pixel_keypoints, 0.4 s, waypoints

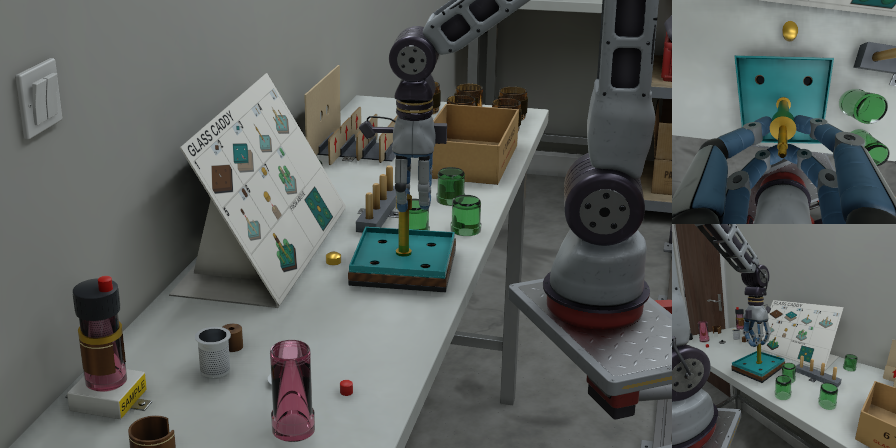R 131 -40 1879, 2 92 40, 14 -40 91, 19, tips 18 -18 146, 18 17 146, -18 4 146, -18 -5 145. Base. Camera 1672, -2 -92 -40

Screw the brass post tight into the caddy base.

R577363498575467502578460495t501526487i500463479m500464474r500534476 B500500500
